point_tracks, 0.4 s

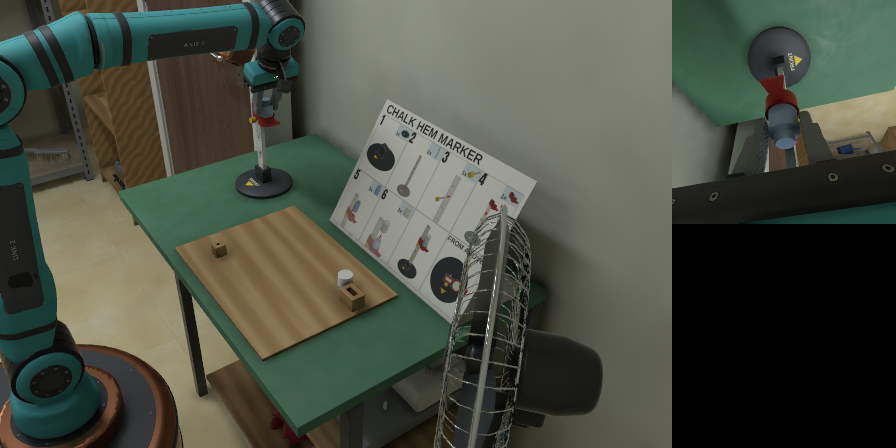R -159 -267 1427, -21 60 78, -83 32 -46, 34. Camera 1611, 0 -83 -56
0: (271.5, 63.3, 1.334)
1: (275.2, 102.5, 1.440)
2: (254.1, 108.1, 1.414)

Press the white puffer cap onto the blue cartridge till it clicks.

0: (272.8, 62.7, 1.329)
1: (279.5, 101.3, 1.438)
2: (252.2, 108.5, 1.405)
